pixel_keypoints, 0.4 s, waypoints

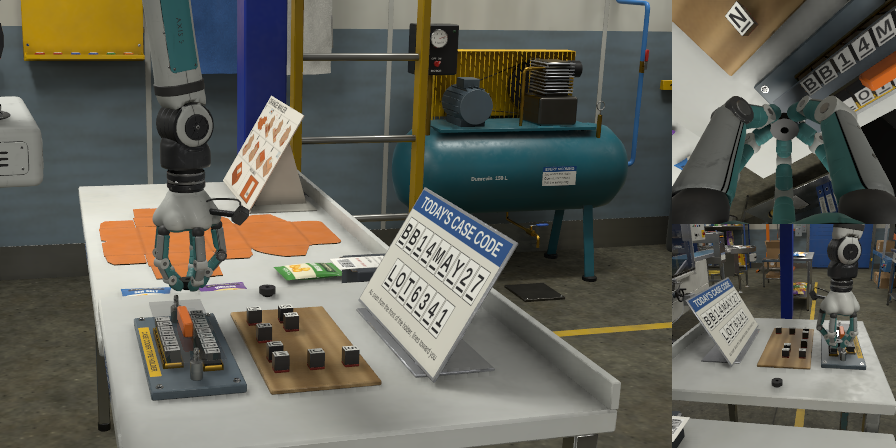R -236 89 1619, -1 97 25, -98 4 -19, 24, tips 0 -19 146, 19 -6 145, 12 16 146, -12 17 146, -18 -6 146. Base. Camera 563, 2 -97 -25

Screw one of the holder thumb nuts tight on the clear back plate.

R340477490350586490332587489t500509495i490504495m492489493r507490494l512503494 B500500500
